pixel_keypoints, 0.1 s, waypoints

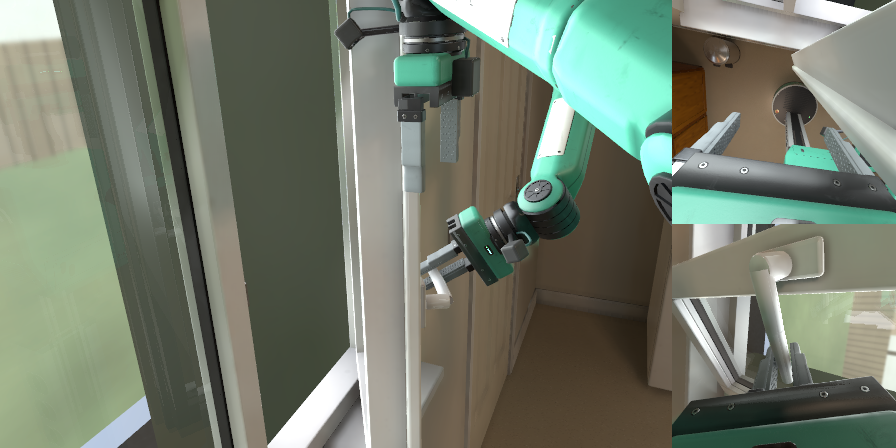R 142 82 847, -81 50 32, -59 -75 -31, 17. L 108 -66 596, 6 93 36, 47 -35 81, 110. Camera 1774, -6 -93 -36

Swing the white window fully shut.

R634536492566587496560571502 L596243500
